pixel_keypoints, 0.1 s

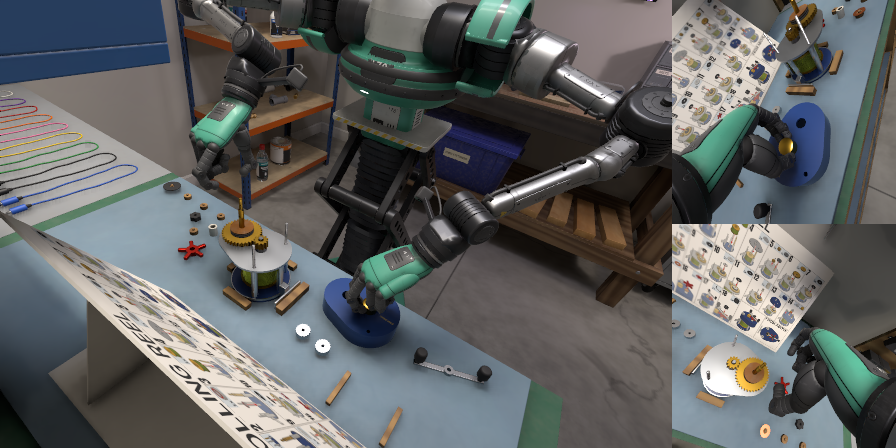R -182 -69 587, -4 83 56, -56 45 -69, 30, tips 16 16 107, 16 79 107, 7 43 74, -10 40 66, -21 39 59. L 62 137 595, -15 79 60, 96 -3 27, 20, tips 15 -30 124, 24 -65 125, 7 -65 124, -10 -43 56, -22 -42 51. Base. Camera 525, 12 -79 -60

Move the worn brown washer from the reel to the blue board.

R393363508412457502393472508t500500500i500500500m500500500r500500500l500500500 L550540500541614497528616504t502481494i498511496m500508497r500500500l501500500 B500500500
